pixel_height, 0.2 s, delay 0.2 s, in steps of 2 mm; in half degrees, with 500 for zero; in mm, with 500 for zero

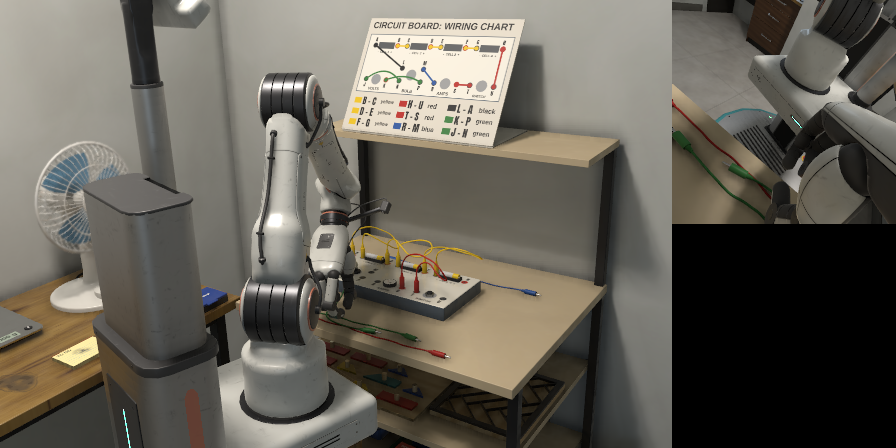R -17 729 1445, 13 99 -6, -39 0 -92, 8, tips 24 46 155, 25 88 157, 9 62 105, -14 57 94, -31 55 85. Camera 1519, -2 34 94, 100 5 0

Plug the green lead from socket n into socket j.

R352317392495500503499t500500500i500500499m500500500r500500500l500500500
